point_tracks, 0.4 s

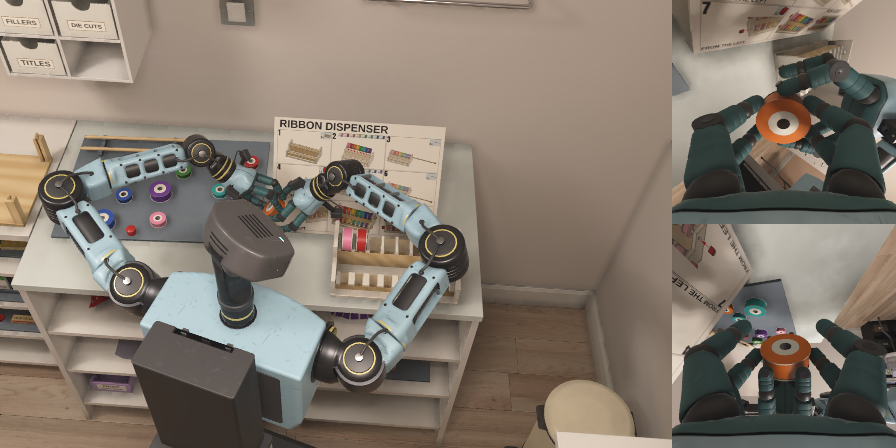R -129 -30 1813, -67 35 65, -21 75 -63, 66, tips 19 -41 131, 19 41 131, -19 36 132, -19 -32 131. L -152 -42 1805, 71 56 43, 67 -35 -65, 39, tips 19 27 130, 19 -28 131, -19 -30 131, -19 29 131. Base. Camera 1544, 2 -63 -77
0: (313.9, 191.4, 1.735)
1: (285.6, 197.3, 1.840)
2: (276.3, 224.1, 1.786)
3: (0.019, -0.041, 0.131)
4: (0.019, 0.041, 0.131)
5: (-0.019, 0.036, 0.132)
6: (-0.019, -0.032, 0.131)
10: (232.1, 175.7, 1.754)
11: (278.7, 200.7, 1.786)
12: (263.4, 209.8, 1.824)
13: (0.019, 0.027, 0.130)
14: (0.019, -0.028, 0.131)
15: (-0.019, -0.030, 0.131)
16: (-0.019, 0.029, 0.131)
base: (0.000, 0.000, 0.000)

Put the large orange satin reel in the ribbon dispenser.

0: (314.0, 191.3, 1.735)
1: (285.7, 197.2, 1.840)
2: (276.3, 224.1, 1.786)
3: (0.019, -0.042, 0.131)
5: (-0.019, 0.020, 0.130)
6: (-0.019, -0.017, 0.128)
10: (232.1, 175.8, 1.753)
11: (281.4, 199.1, 1.779)
12: (260.8, 211.5, 1.831)
13: (0.018, 0.038, 0.130)
14: (0.019, -0.039, 0.131)
15: (-0.019, -0.039, 0.131)
16: (-0.019, 0.039, 0.131)
